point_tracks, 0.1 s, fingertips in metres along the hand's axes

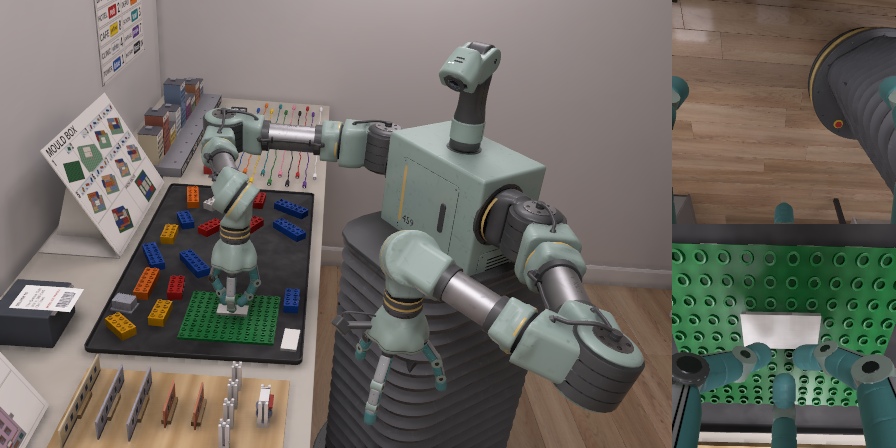R -213 163 1334, -9 90 42, 87 28 -41, 18, tips 0 -19 145, 14 8 144, -13 8 145. L 88 255 1031, -7 87 48, -55 -44 71, 142, tips 0 82 147, 71 -41 147, -71 -41 147. Base. Camera 843, 8 -87 -48
0: (233.6, 250.4, 1.283)
1: (224.9, 298.6, 1.342)
2: (239.7, 304.6, 1.326)
3 thumb: (0.000, -0.019, 0.145)
4 index: (0.014, 0.008, 0.144)
5 middle: (-0.013, 0.008, 0.145)
10: (398.8, 322.1, 0.973)
11: (360.3, 352.5, 1.088)
12: (422.5, 414.6, 0.974)
13 thumb: (0.000, 0.082, 0.147)
14 index: (0.071, -0.041, 0.147)
15 middle: (-0.071, -0.041, 0.147)
base: (0.000, 0.000, 0.000)

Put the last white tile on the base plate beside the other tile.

0: (265.1, 252.6, 1.242)
1: (245.3, 298.3, 1.302)
2: (265.4, 305.9, 1.295)
3 thumb: (0.000, -0.024, 0.146)
4 index: (0.019, 0.011, 0.145)
5 middle: (-0.019, 0.011, 0.146)
10: (400.1, 321.5, 0.974)
11: (361.5, 352.1, 1.089)
12: (423.8, 414.0, 0.974)
